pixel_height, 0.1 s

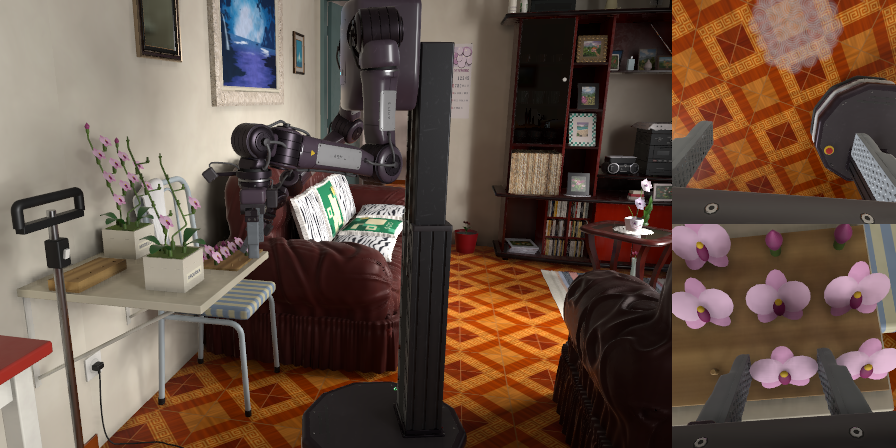R -306 502 1777, -49 86 11, 22 0 98, 51. L -161 290 1046, 0 100 0, -6 0 100, 110. Base. Camera 542, 0 23 97, 100 0 0

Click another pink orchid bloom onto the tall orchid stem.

R246246040500500500496 L255243253500500500500
